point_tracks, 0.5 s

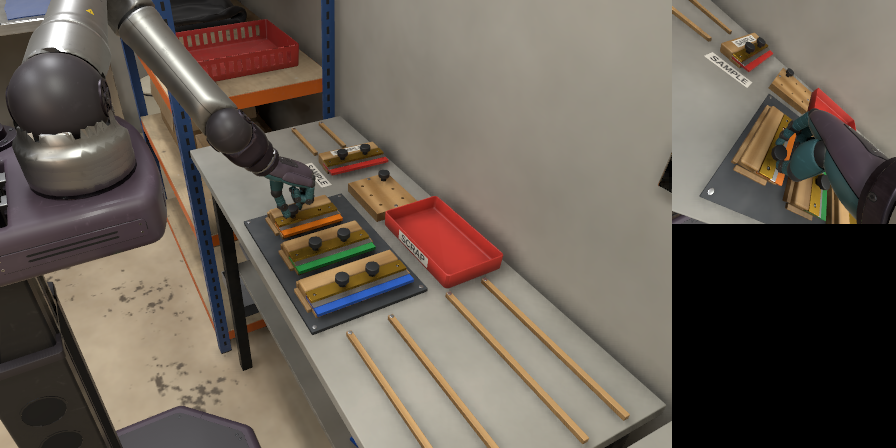R -85 -33 1102, 0 79 61, 89 -28 36, 9, tips 7 29 125, 22 60 126, 7 45 70, -10 41 62, -21 41 56. Base. Camera 1552, 0 -79 -61
0: (289.5, 154.5, 1.028)
1: (286.1, 208.4, 1.097)
2: (299.3, 204.5, 1.107)
3: (0.007, 0.029, 0.125)
4: (0.022, 0.060, 0.126)
5: (0.007, 0.045, 0.070)
6: (-0.010, 0.041, 0.062)
7: (-0.021, 0.041, 0.056)
base: (0.000, 0.000, 0.000)

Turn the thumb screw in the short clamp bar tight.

0: (289.4, 154.7, 1.029)
1: (284.6, 209.0, 1.096)
2: (300.6, 204.3, 1.108)
3: (0.015, 0.024, 0.125)
4: (0.015, 0.066, 0.126)
5: (0.007, 0.045, 0.069)
7: (-0.021, 0.041, 0.055)
